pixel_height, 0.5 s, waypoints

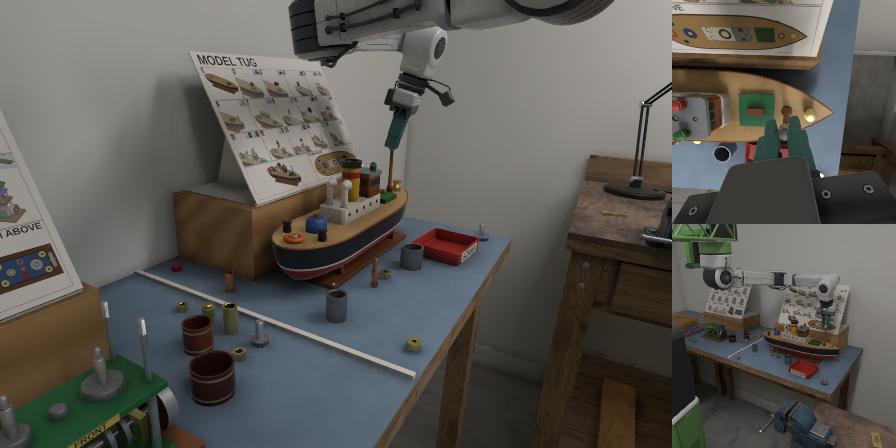R 138 150 1052, -24 97 8, 32 0 95, 13. Base. Camera 376, 1 32 95, 100 -3 0

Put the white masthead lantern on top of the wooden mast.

R391142224500500500513 B500500500
